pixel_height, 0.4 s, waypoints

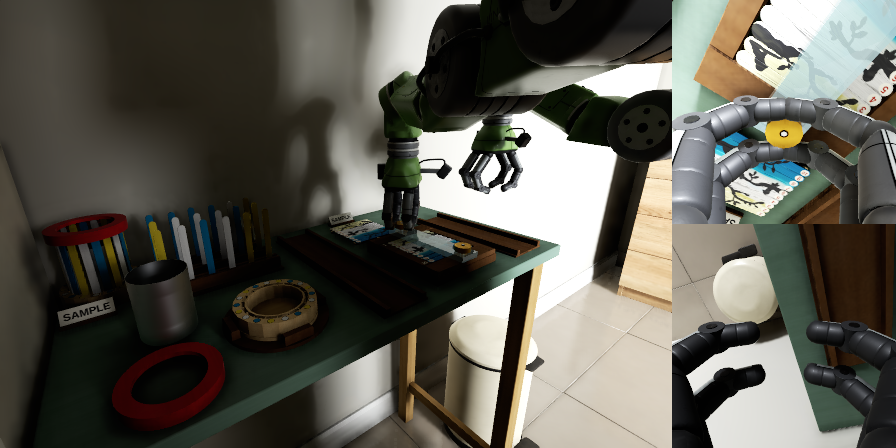R 344 201 770, 0 100 0, -95 0 -32, 32, tips 19 -24 131, 18 24 131, -18 23 130, -18 -23 130. L 125 245 663, 0 100 0, -38 0 -92, 0, tips 19 4 130, 18 -3 130, -18 -5 130, -18 4 131. Base. Camera 280, -1 33 95, 100 4 0

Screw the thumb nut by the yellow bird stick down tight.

R488191079500500500501t500500500i500500500m500500500r500500500 L401229034500613500500t500489491i500517488m500518487r500483488 B500500500
